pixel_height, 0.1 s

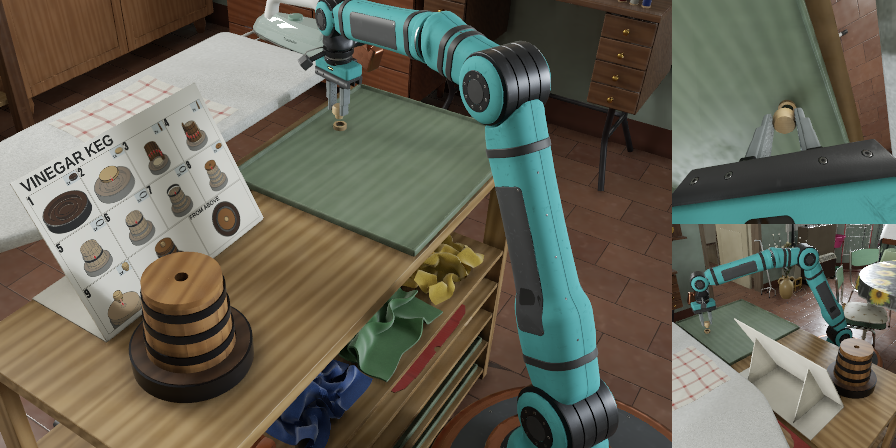R 6 871 1619, 0 100 0, -67 0 75, 30. Camera 938, 0 60 80, 100 0 0

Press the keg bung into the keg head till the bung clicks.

R330105096500500500470
